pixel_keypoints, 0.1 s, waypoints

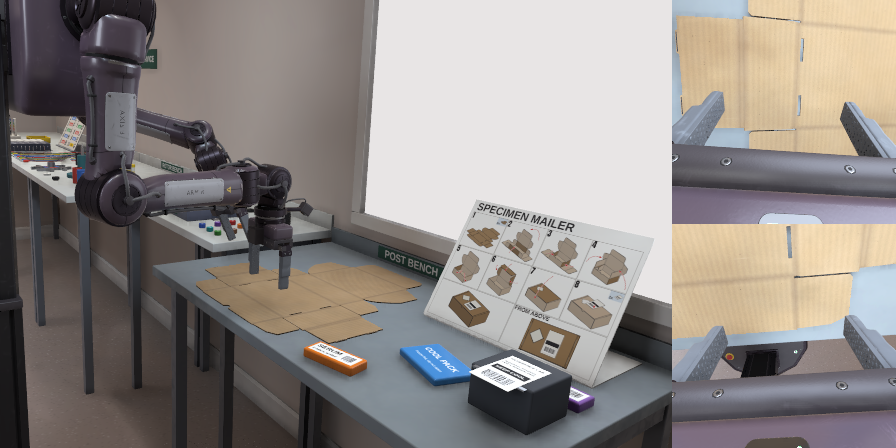R -147 113 1323, -6 98 21, 61 20 -76, 110. L -247 33 1575, 32 91 26, 57 4 -82, 110. Base. Camera 505, 6 -97 -22

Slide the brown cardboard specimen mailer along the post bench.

R434495500417564500448588500 L373468484399537483377530484 B500501500
